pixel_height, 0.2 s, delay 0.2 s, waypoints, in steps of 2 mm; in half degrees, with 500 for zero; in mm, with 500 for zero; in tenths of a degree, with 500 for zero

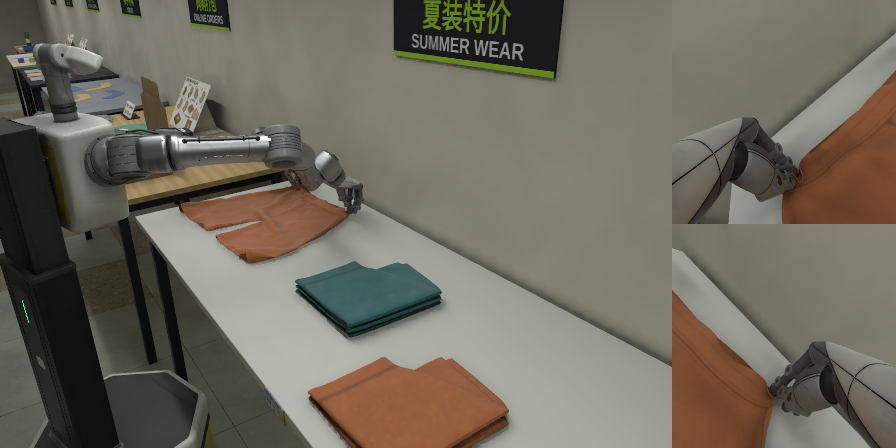R 13 752 1839, 5 100 3, 69 -5 72, 0, tips 21 60 129, 31 62 138, 5 46 130, -11 49 129. L -190 752 2126, 4 100 4, -90 6 -44, 0, tips 17 -41 135, 26 -53 135, 7 -54 136, -11 -51 132. Base. Camera 1587, -2 40 92, 100 4 0

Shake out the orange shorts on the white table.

R349209417499500501500t501519488i488469487m500500500r500501500 L296183417499499500500t505461480i492521489m499513493r500499500 B500500500
